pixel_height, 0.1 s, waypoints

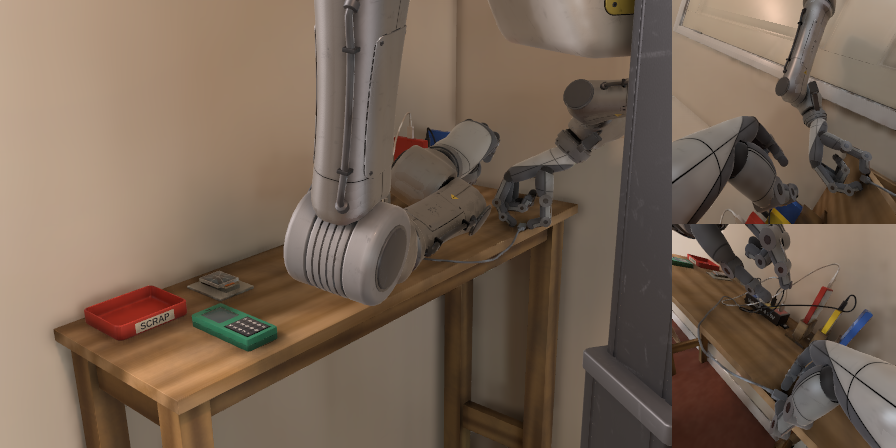R 308 446 1296, -13 98 -16, -91 -6 42, 7, tips 17 34 122, 19 67 124, 7 47 80, -11 44 72. L 223 324 1243, 21 54 81, -58 74 -34, 15, tips 15 -28 134, 17 -73 135, 7 -47 80, -11 -43 72. Base. Camera 449, -1 31 95, 100 4 0

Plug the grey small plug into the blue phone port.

R521226002499502500493t501505500i501493500m500499499r500500500 L478167125500500500499t500500499i500500500m500500500r500500500 B500500501
